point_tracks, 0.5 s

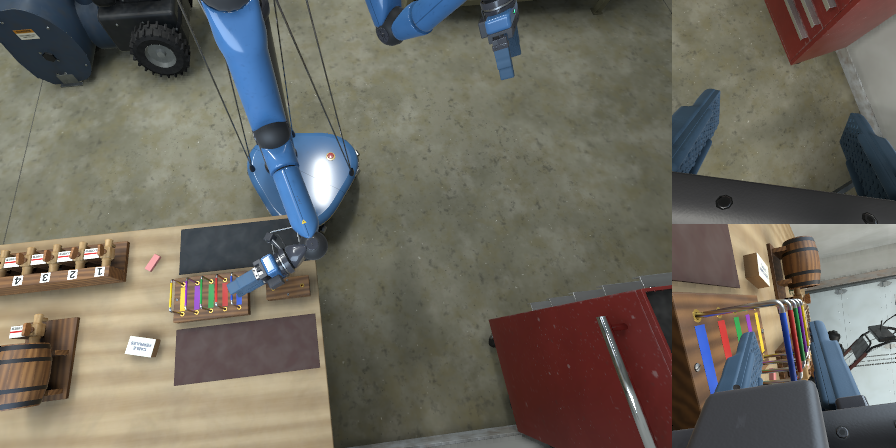R -252 166 860, -87 49 -7, -12 -33 -94, 40. L 414 -384 801, 48 66 57, -42 75 -51, 94. Base. Camera 964, 0 -35 -94
0: (277.5, 264.5, 0.868)
1: (240.5, 289.9, 0.888)
2: (231.4, 286.4, 0.832)
10: (499.4, 8.8, 0.732)
11: (505.5, 73.4, 0.771)
12: (513.2, 49.2, 0.830)
base: (0.000, 0.000, 0.000)

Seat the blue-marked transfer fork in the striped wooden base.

0: (294.2, 252.0, 0.848)
1: (256.0, 278.2, 0.868)
2: (247.7, 273.8, 0.812)
10: (499.4, 8.9, 0.732)
11: (505.5, 73.5, 0.771)
12: (513.2, 49.3, 0.830)
